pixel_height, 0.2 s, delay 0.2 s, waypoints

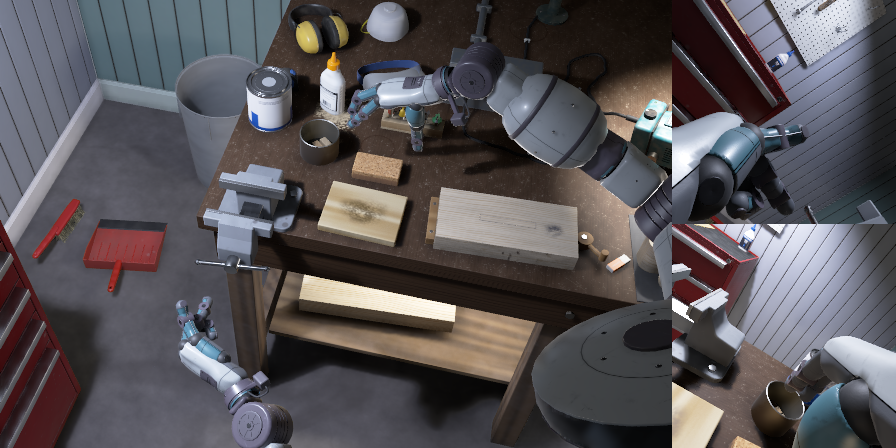R 140 1155 1163, -18 98 8, -93 -19 30, 119, tips 21 -14 152, 30 130 154, 6 130 155. L -189 1266 800, 5 0 100, 100 -1 -5, 0, tips 76 -104 110, 24 -70 156, 8 -54 93. Camera 1298, 2 78 62, 100 -3 0

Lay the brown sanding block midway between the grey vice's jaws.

R382139110509491494500t500500500 L212307032499500500500t459552485i500498500m500500500
